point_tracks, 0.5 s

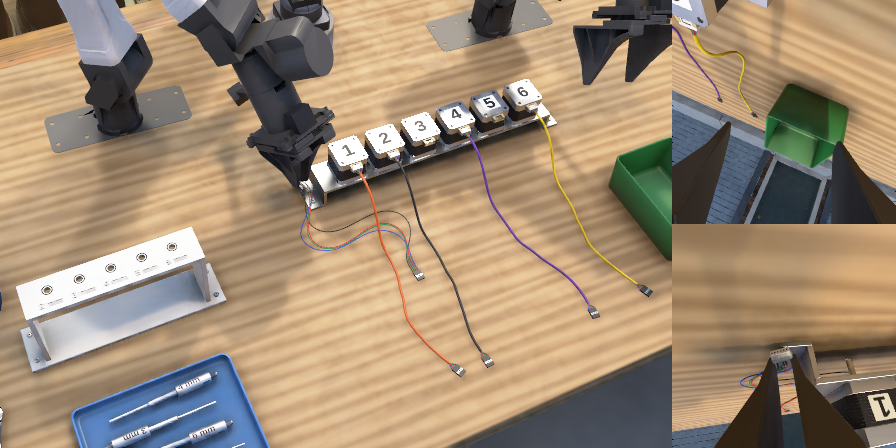R -52 -63 1192, 40 80 45, 72 -58 40, 13. L 369 -202 1198, 1 97 24, 88 -12 47, 75. Camera 961, 5 -57 -82
0: (257.4, 98.9, 1.138)
1: (287.2, 182.8, 1.186)
2: (305.1, 169.3, 1.199)
10: (613.4, -18.1, 1.170)
11: (633.1, 72.3, 1.221)
12: (581.5, 75.5, 1.176)

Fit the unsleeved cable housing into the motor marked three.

0: (300.1, 65.5, 1.044)
1: (330.9, 156.2, 1.095)
2: (345.3, 146.8, 1.102)
